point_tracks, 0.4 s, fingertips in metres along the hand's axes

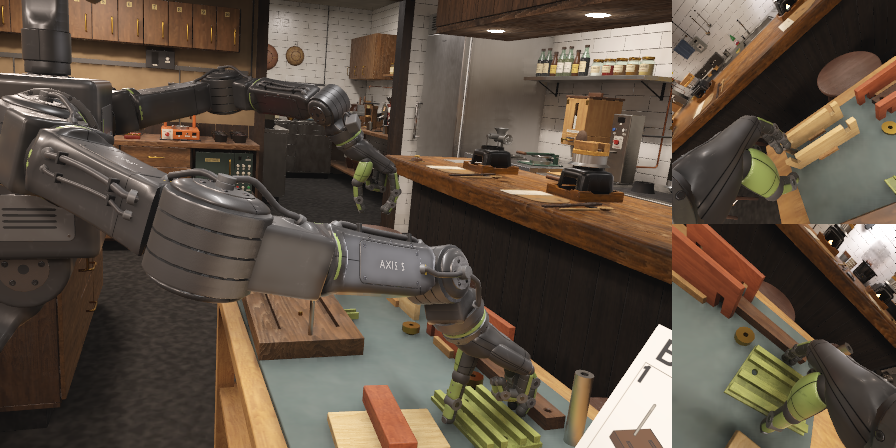R 196 243 755, -6 97 22, 94 -2 34, 90, tips 15 -6 125, 24 99 126, 6 99 125, -10 41 66, -21 39 60. L 77 -35 1164, -7 97 22, -96 0 -29, 36, tips 15 -21 124, 24 -73 126, 6 -73 125, -10 -40 66, -21 -39 59. Base. Camera 422, 7 -97 -22
0: (495.0, 322.5, 0.728)
1: (447.2, 412.8, 0.736)
2: (518.6, 402.3, 0.773)
3 thumb: (0.015, -0.006, 0.125)
4 index: (0.024, 0.099, 0.126)
5 middle: (0.006, 0.099, 0.125)
6 ring: (-0.010, 0.041, 0.066)
7 little: (-0.021, 0.039, 0.060)
10: (378.0, 146.5, 1.137)
11: (360.0, 205.5, 1.155)
12: (385.9, 205.8, 1.172)
13 thumb: (0.015, -0.021, 0.124)
14 index: (0.024, -0.073, 0.126)
15 middle: (0.006, -0.073, 0.125)
16 ring: (-0.010, -0.040, 0.066)
17 little: (-0.021, -0.039, 0.059)
base: (0.000, 0.000, 0.000)

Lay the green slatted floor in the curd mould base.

0: (494.8, 323.0, 0.728)
1: (449.6, 412.9, 0.737)
2: (516.2, 403.1, 0.772)
3 thumb: (0.015, -0.003, 0.125)
4 index: (0.024, 0.095, 0.126)
5 middle: (0.006, 0.094, 0.125)
10: (378.0, 146.6, 1.137)
11: (360.1, 205.6, 1.156)
12: (385.8, 205.8, 1.172)
17 little: (-0.022, -0.040, 0.059)
